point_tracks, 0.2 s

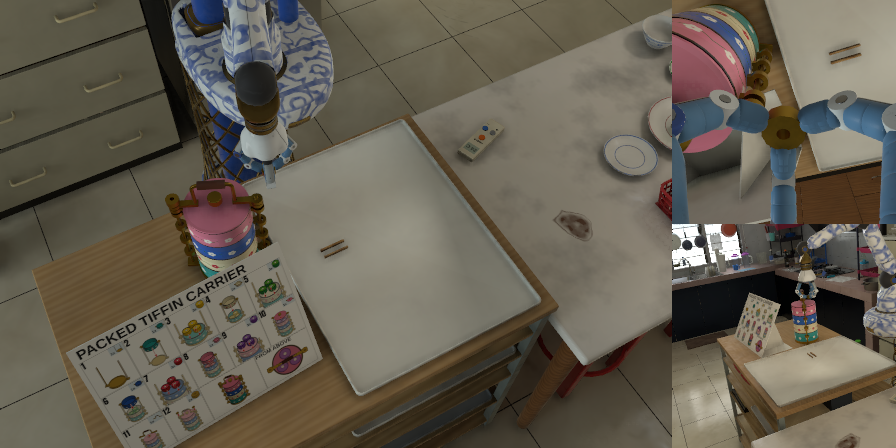R -133 -101 1430, 1 55 84, 94 28 -19, 22, tips 0 -20 131, 17 9 131, -16 9 131. Base. Camera 1419, -1 -55 -84
0: (262.4, 133.2, 1.329)
1: (258.4, 169.6, 1.434)
2: (277.9, 175.2, 1.426)
3: (0.000, -0.020, 0.131)
4: (0.017, 0.009, 0.131)
5: (-0.016, 0.009, 0.131)
base: (0.000, 0.000, 0.000)

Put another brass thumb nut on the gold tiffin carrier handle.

0: (247.7, 146.9, 1.318)
1: (248.0, 183.8, 1.421)
2: (260.6, 187.5, 1.416)
3: (0.000, -0.015, 0.128)
4: (0.009, 0.005, 0.126)
5: (-0.009, 0.005, 0.126)
